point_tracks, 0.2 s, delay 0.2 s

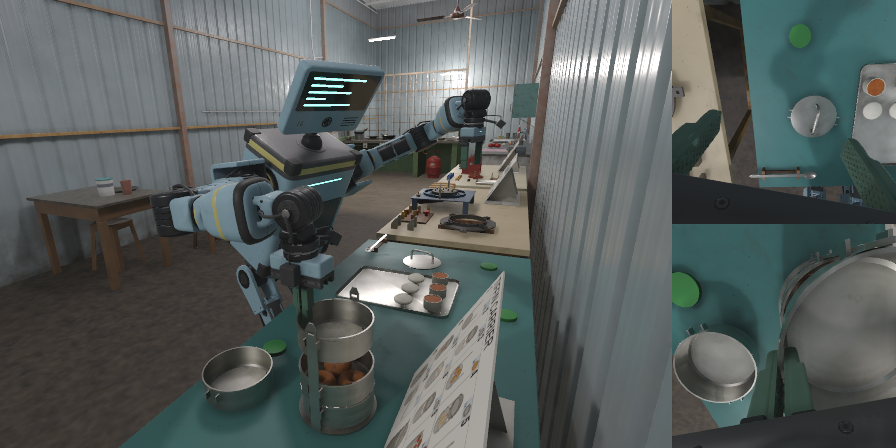R -60 172 699, 3 96 27, 86 12 -50, 4. L 471 -213 1287, 3 96 29, -65 23 -72, 110. Base. Camera 534, -3 -96 -28
0: (300.1, 254.2, 0.666)
1: (298.5, 312.1, 0.705)
2: (308.6, 315.0, 0.693)
10: (472.7, 126.6, 1.252)
11: (462.6, 164.3, 1.240)
12: (476.9, 160.0, 1.334)
base: (0.000, 0.000, 0.000)

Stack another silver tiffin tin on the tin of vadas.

0: (301.0, 275.8, 0.678)
1: (300.7, 331.6, 0.716)
2: (309.2, 334.3, 0.706)
10: (472.7, 126.5, 1.252)
11: (462.5, 164.2, 1.240)
12: (476.9, 160.0, 1.334)
